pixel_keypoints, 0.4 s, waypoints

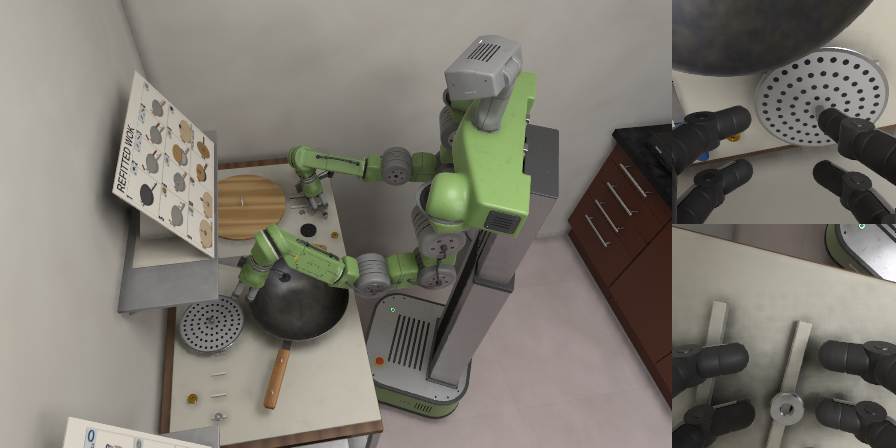R -71 -76 1739, 16 55 82, 41 72 -56, 35, tips 18 -26 131, 18 26 131, -18 25 131, -18 -25 130. L -252 174 1304, -41 52 75, -18 76 -62, 39, tips 18 27 147, 18 -28 147, -18 -27 146, -18 27 147. Base. Camera 1327, 2 -63 -78

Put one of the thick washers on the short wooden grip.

R473437500478463497482473504t500513500i500489500m500489500r500511500 L421564500405608498412577502i500499500m500500500r500499500 B500500500
